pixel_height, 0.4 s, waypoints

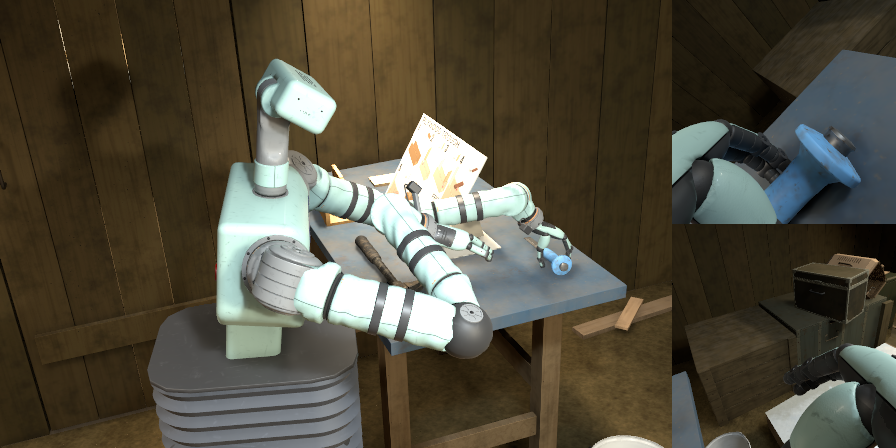R 202 730 1406, 35 67 65, 84 8 -53, 81, tips 13 -10 103, 18 89 104, 3 90 105. L 468 957 1733, 2 99 -10, -99 0 -17, 45, tips 13 -10 105, 20 -68 106, 5 -68 105. Base. Camera 973, -3 42 91, 100 8 0

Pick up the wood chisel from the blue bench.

R465247243500500500500 L553261016499500500491t500495500i500505500m500505500 B500499500
